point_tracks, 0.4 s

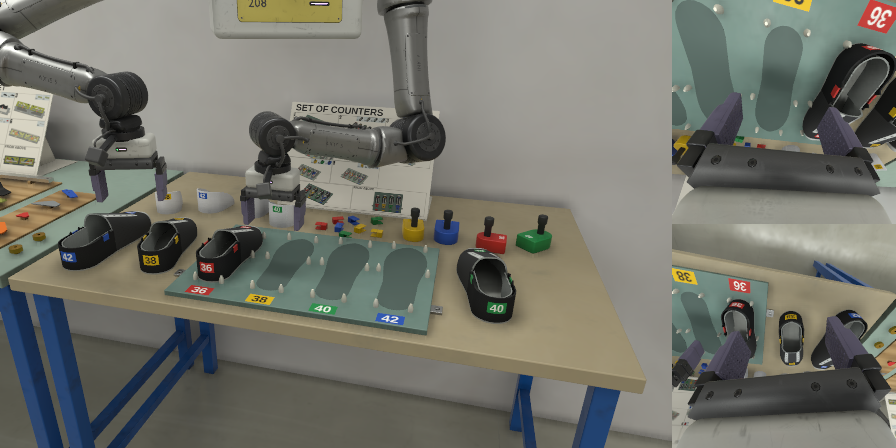R -370 -58 948, -2 92 39, -99 3 -11, 94. L -124 -10 1045, -3 92 39, -97 -11 20, 94. Base. Camera 538, 2 -92 -39
0: (121.7, 125.5, 0.901)
1: (163.4, 190.6, 0.954)
2: (98.3, 191.9, 0.942)
10: (271.7, 159.9, 0.998)
11: (246.1, 214.8, 1.056)
12: (300.2, 221.1, 1.033)
base: (0.000, 0.000, 0.000)

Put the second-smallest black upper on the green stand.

0: (139.8, 133.4, 1.003)
1: (176.1, 192.6, 1.052)
2: (118.9, 192.0, 1.049)
10: (322.3, 157.4, 0.975)
11: (293.5, 214.2, 1.032)
12: (350.3, 219.6, 1.012)
